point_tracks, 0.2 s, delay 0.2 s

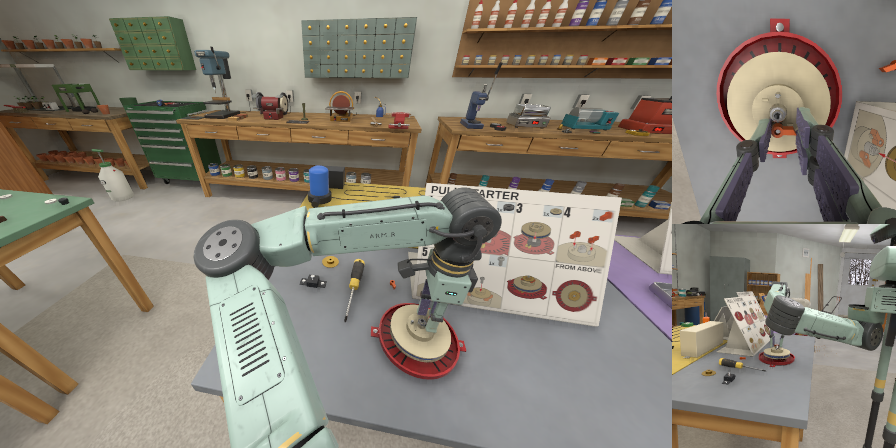R 197 193 495, 0 84 55, 17 -54 82, 26. Base. Camera 511, 0 -83 -55
0: (444.6, 274.4, 0.429)
1: (431.7, 325.6, 0.476)
2: (428.0, 306.4, 0.514)
base: (0.000, 0.000, 0.000)

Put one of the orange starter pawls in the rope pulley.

0: (444.3, 275.2, 0.431)
1: (432.1, 329.6, 0.471)
2: (427.3, 304.1, 0.522)
